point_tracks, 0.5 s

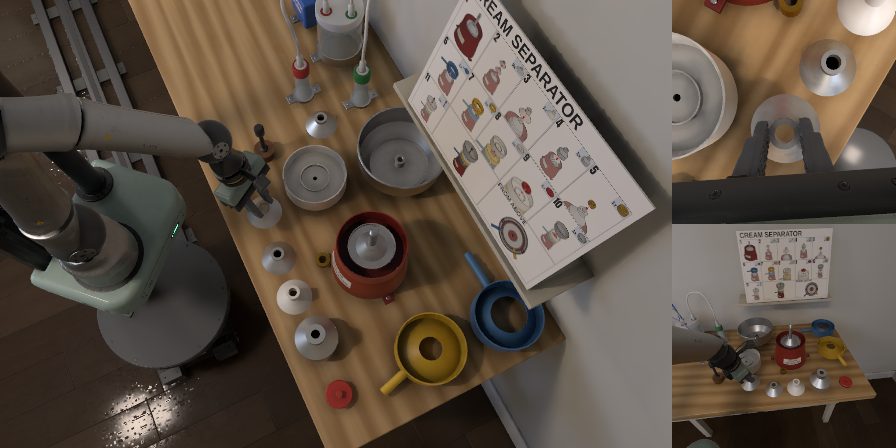R -157 -39 1153, 30 48 82, -51 81 -29, 28. Base. Camera 1934, -1 -35 -94
0: (235.7, 172.9, 1.055)
1: (267.4, 195.7, 1.160)
2: (255.1, 213.7, 1.146)
base: (0.000, 0.000, 0.000)

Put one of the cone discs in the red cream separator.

0: (259.7, 161.5, 0.949)
1: (290.8, 189.9, 1.053)
2: (280.2, 205.4, 1.042)
